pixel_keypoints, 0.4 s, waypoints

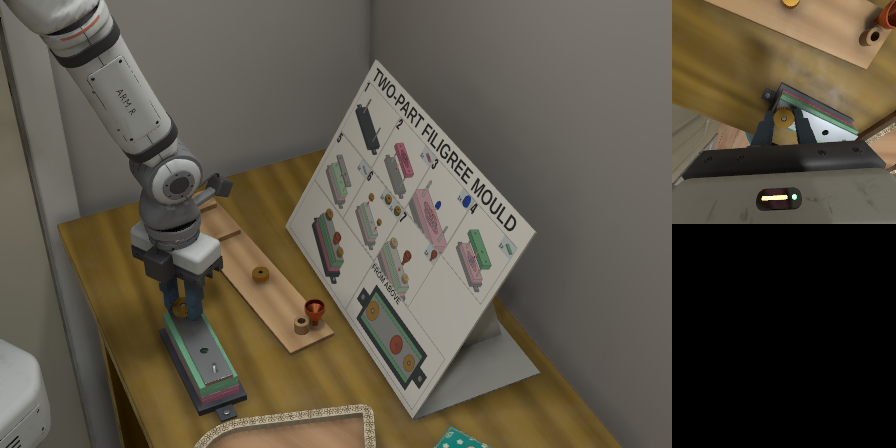R -201 105 1470, 0 76 65, 84 35 -42, 28. Base. Camera 1093, 0 -76 -65

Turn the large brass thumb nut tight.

R339515501335599507361638494 B500500500
